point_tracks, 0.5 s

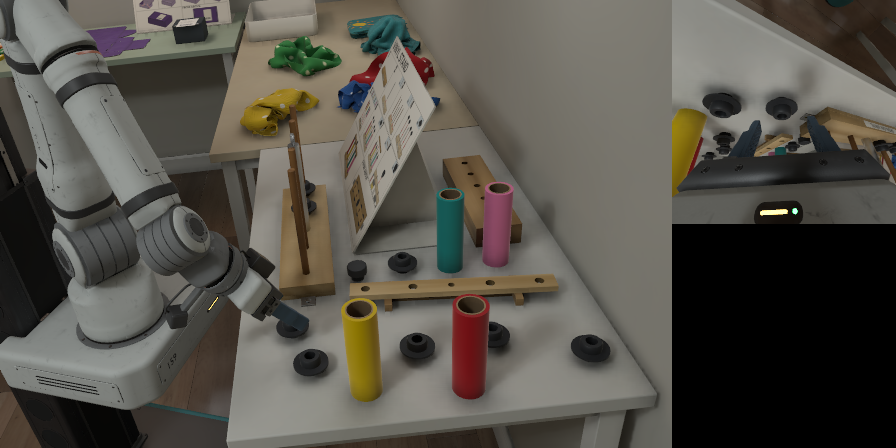R -74 126 904, 56 47 68, -56 -39 73, 66. Camera 623, -9 -85 -53
0: (230.0, 274.2, 0.822)
1: (300.1, 322.3, 0.872)
2: (271.0, 294.0, 0.935)

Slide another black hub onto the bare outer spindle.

0: (235.9, 293.0, 0.837)
1: (300.4, 336.0, 0.895)
2: (278.3, 313.6, 0.943)
